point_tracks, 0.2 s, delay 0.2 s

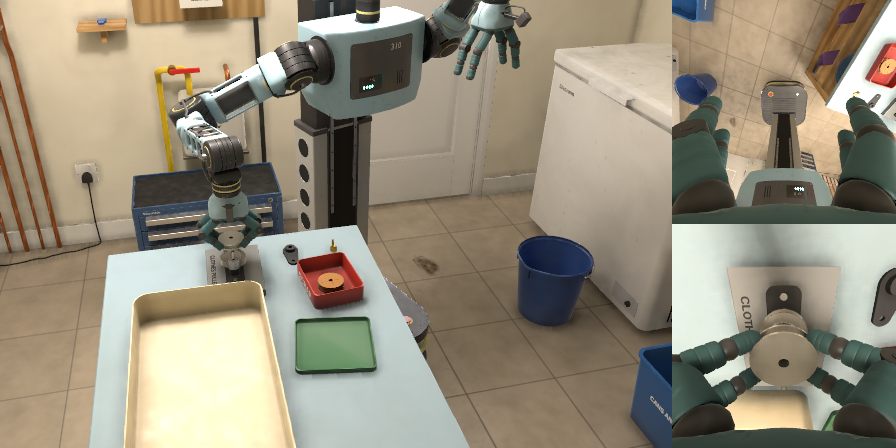R -228 47 1458, 0 86 52, 98 -10 18, 35, tips 19 -25 112, 19 25 112, -19 25 112, -19 -26 112. L 321 -335 1408, 0 86 52, -83 29 -48, 112, tips 19 66 131, 19 -66 131, -19 -66 131, -19 66 131. Base. Camera 859, 0 -86 -52
0: (226.4, 196.5, 1.396)
1: (218.4, 245.9, 1.453)
2: (243.4, 243.1, 1.463)
3: (0.019, -0.025, 0.112)
4: (0.019, 0.025, 0.112)
5: (-0.019, 0.025, 0.112)
6: (-0.019, -0.026, 0.112)
10: (493.6, 6.7, 1.346)
11: (463.7, 70.3, 1.377)
12: (508.5, 59.4, 1.440)
13: (0.019, 0.066, 0.131)
14: (0.019, -0.066, 0.131)
15: (-0.019, -0.066, 0.131)
16: (-0.019, 0.066, 0.131)
base: (0.000, 0.000, 0.000)

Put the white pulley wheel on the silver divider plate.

0: (226.7, 201.1, 1.401)
1: (222.1, 249.7, 1.460)
2: (240.2, 247.7, 1.467)
3: (0.019, -0.019, 0.110)
4: (0.019, 0.014, 0.107)
5: (-0.019, 0.014, 0.107)
6: (-0.019, -0.012, 0.106)
10: (493.7, 6.7, 1.346)
11: (463.7, 70.3, 1.377)
12: (508.6, 59.4, 1.440)
